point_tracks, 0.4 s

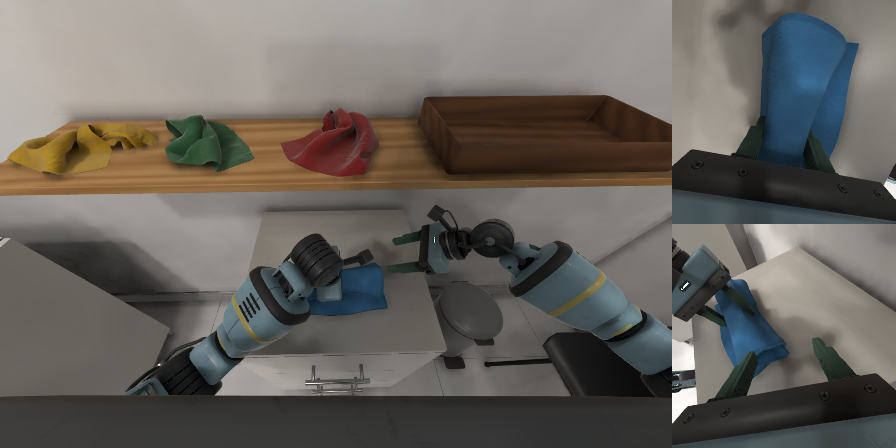R 151 77 572, -74 24 63, 30 -71 63, 77. L 2 148 579, 17 41 90, 5 90 -42, 46. Base. Head 0 49. Camera 1323, 0 -66 -75
0: (444.2, 244.7, 0.497)
1: (392.1, 269.5, 0.541)
2: (397.3, 239.0, 0.603)
10: (326.3, 270.4, 0.471)
11: (336.5, 294.1, 0.565)
12: (335.1, 268.1, 0.592)
base: (0.000, 0.000, 0.000)
head: (0.002, 0.851)

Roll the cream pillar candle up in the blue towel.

0: (444.2, 244.8, 0.496)
1: (392.0, 269.6, 0.541)
2: (397.3, 239.0, 0.602)
10: (326.7, 288.5, 0.452)
11: (336.2, 296.0, 0.563)
12: (335.1, 271.1, 0.575)
head: (0.002, 0.849)
